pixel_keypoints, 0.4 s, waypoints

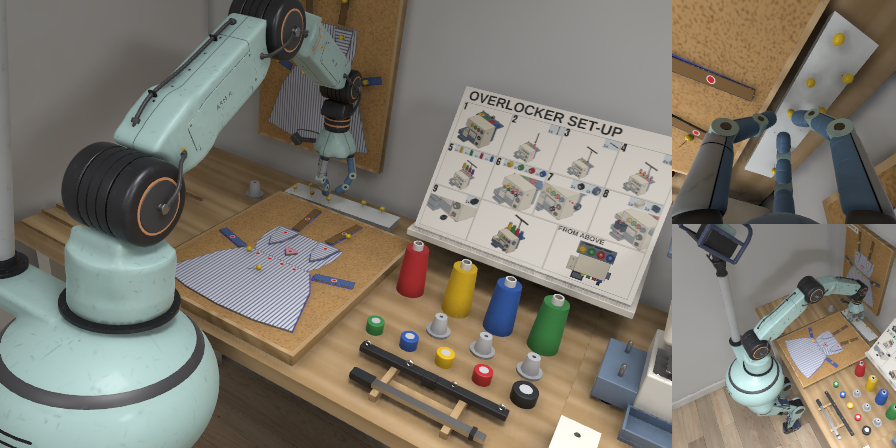R -13 -87 1424, -10 87 48, 52 -37 77, 21, tips 0 -18 146, 16 9 147, -16 9 146. Base. Camera 668, 9 -87 -49

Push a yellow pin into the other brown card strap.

R497373503489447506497439502i500500500m500500500
